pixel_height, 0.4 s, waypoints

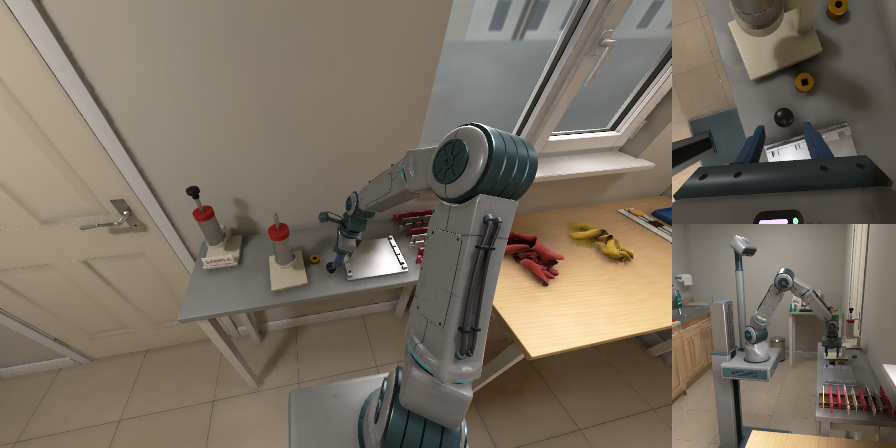R 2 603 514, -30 95 1, 3 0 100, 54. Base. Camera 684, 0 67 75, 100 0 0

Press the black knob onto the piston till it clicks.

R330266026 B500500500
